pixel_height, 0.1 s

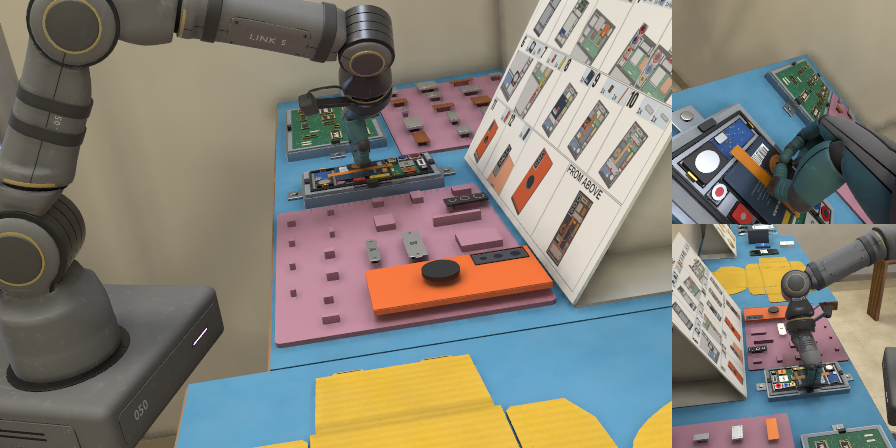R -12 332 965, 0 100 2, -11 -2 99, 0, tips 14 32 90, 16 47 91, 6 36 62. Base. Camera 352, -6 39 92, 99 14 0

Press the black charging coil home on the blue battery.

R361167018500504500500t500500500i499500501m500500500 B500500500
